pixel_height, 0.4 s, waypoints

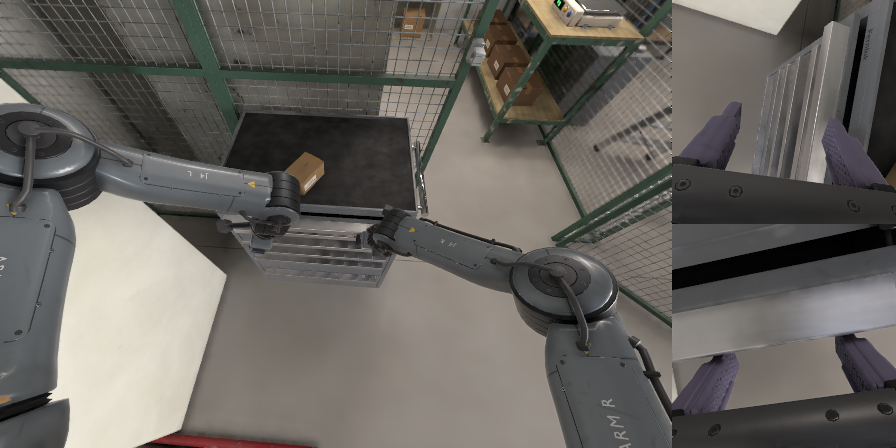R 126 751 366, 3 91 42, 100 0 -8, 94. L -216 627 322, -40 88 25, 8 -24 97, 80. Base. Head 14 60. Camera 774, 0 87 50, 100 0 0

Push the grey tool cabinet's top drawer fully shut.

R373233027501500500500 L257235147 B500500500 E500500
